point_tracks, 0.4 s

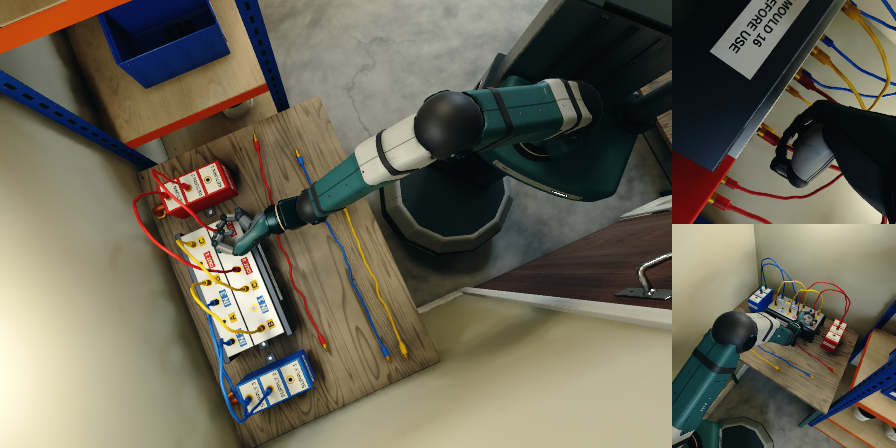R -276 10 895, -93 -29 20, -33 93 -15, 0, tips 18 37 106, 19 53 108, 7 43 72. Base. Camera 1032, -1 -12 -99
0: (259.8, 244.0, 0.871)
1: (213.3, 223.5, 0.897)
2: (210.0, 231.9, 0.894)
3: (0.018, 0.037, 0.106)
4: (0.019, 0.053, 0.108)
5: (0.007, 0.043, 0.072)
base: (0.000, 0.000, 0.000)

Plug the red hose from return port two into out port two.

0: (259.9, 244.1, 0.872)
1: (213.5, 223.5, 0.898)
2: (210.1, 232.1, 0.895)
3: (0.021, 0.062, 0.088)
4: (0.025, 0.030, 0.089)
5: (0.007, 0.043, 0.067)
